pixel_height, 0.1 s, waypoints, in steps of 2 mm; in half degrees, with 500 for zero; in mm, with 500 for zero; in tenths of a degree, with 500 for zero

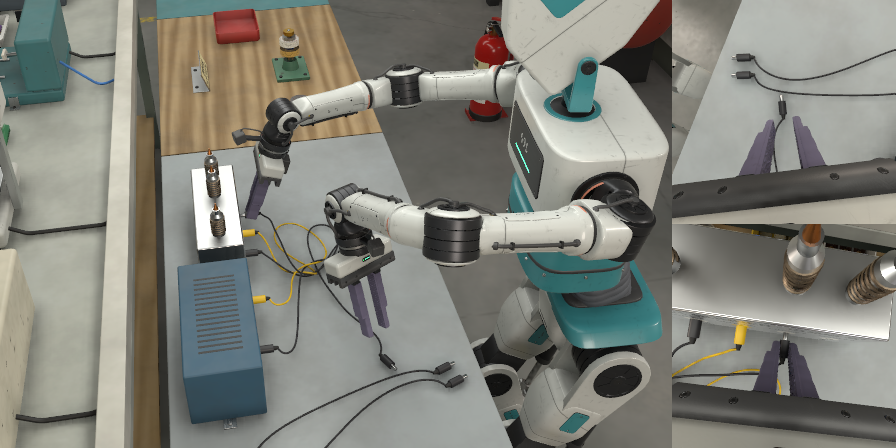R -211 1193 1553, -33 94 -6, -18 0 98, 14. L 58 1173 1159, 21 94 -27, -78 0 -62, 29. Base. Camera 2052, -1 62 78, 100 1 0

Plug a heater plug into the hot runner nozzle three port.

R246210429501498501486 L373324439500501500500 B500500500
